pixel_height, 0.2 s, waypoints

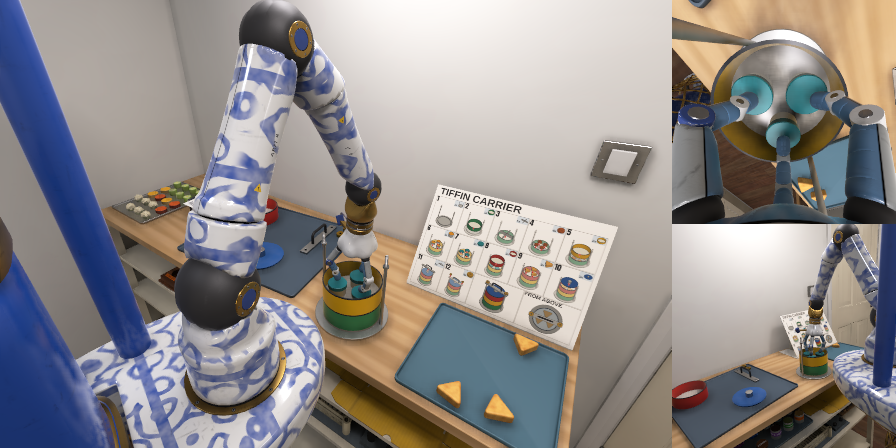R 45 527 661, -4 99 9, 100 5 -6, 63, tips 0 -40 146, 34 20 146, -34 19 145. Base. Camera 648, 0 50 87, 100 0 0

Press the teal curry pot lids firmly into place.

R353279110501500500501t500500500i500500500m499501501 B500500500
